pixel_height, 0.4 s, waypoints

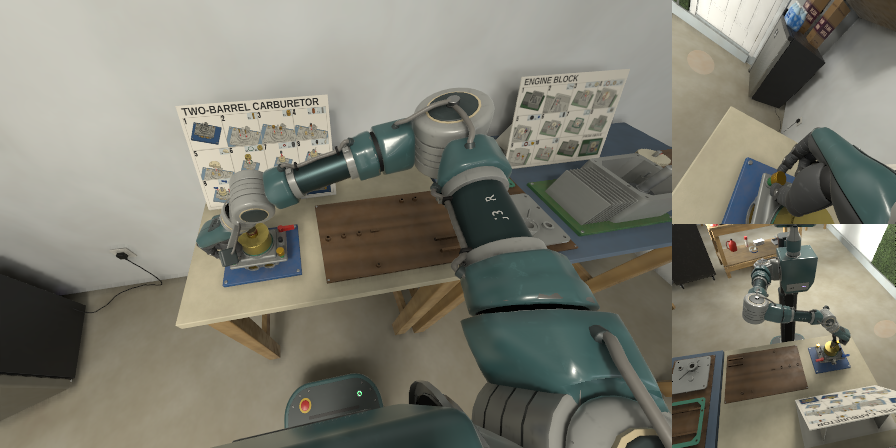R -250 466 263, -2 100 3, -100 -2 3, 5, tips 16 33 124, 16 61 126, 7 45 69, -10 41 62, -21 40 56. Base. Head -10 52. Camera 543, 0 79 61, 100 0 0

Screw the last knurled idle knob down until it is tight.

R229256077500500500506t495496500i505503500m500500499r500500499l500500500 B500500500
